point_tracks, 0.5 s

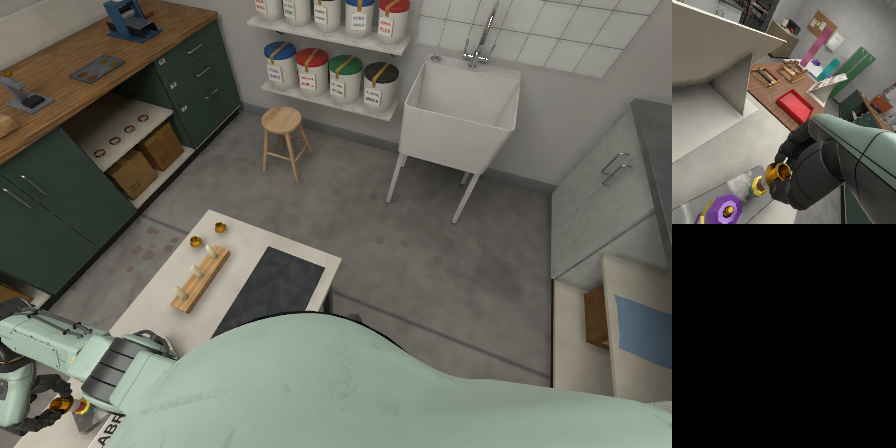R -649 418 692, 0 56 83, -24 80 -55, 24, tips 20 34 149, 31 77 150, 8 77 150, -13 48 80. Base. Camera 953, 0 -56 -83
0: (9.2, 398.8, 0.593)
1: (62.6, 392.4, 0.704)
2: (48.3, 413.7, 0.680)
3: (0.020, 0.034, 0.149)
4: (0.031, 0.077, 0.150)
5: (0.008, 0.077, 0.150)
6: (-0.013, 0.048, 0.080)
base: (0.000, 0.000, 0.000)

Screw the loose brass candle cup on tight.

0: (8.9, 398.9, 0.593)
1: (59.2, 396.2, 0.700)
2: (51.8, 409.9, 0.684)
3: (0.020, 0.045, 0.146)
4: (0.030, 0.074, 0.149)
5: (0.008, 0.072, 0.148)
6: (-0.013, 0.049, 0.074)
